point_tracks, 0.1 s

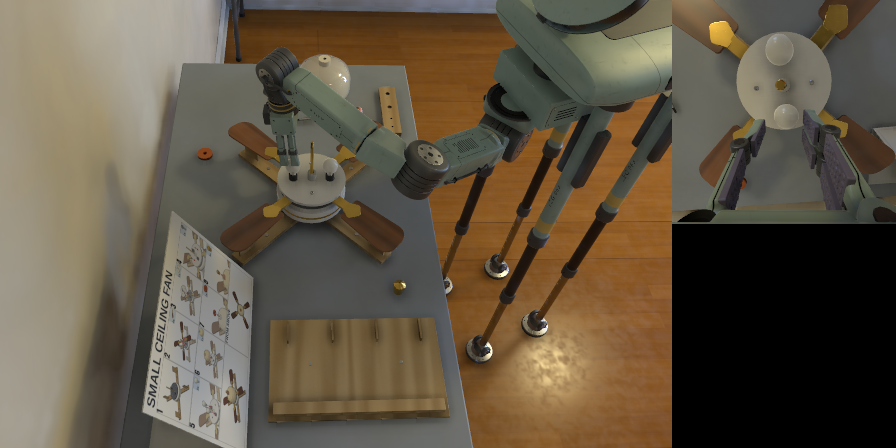R -109 -175 1473, 5 60 80, -6 80 -60, 46. Base. Camera 2042, 5 -61 -79
0: (283.7, 112.7, 1.377)
1: (291.1, 139.9, 1.492)
2: (288.1, 160.0, 1.453)
base: (0.000, 0.000, 0.000)

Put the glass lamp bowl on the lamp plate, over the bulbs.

0: (285.6, 96.6, 1.369)
1: (288.6, 122.2, 1.490)
2: (288.7, 146.7, 1.443)
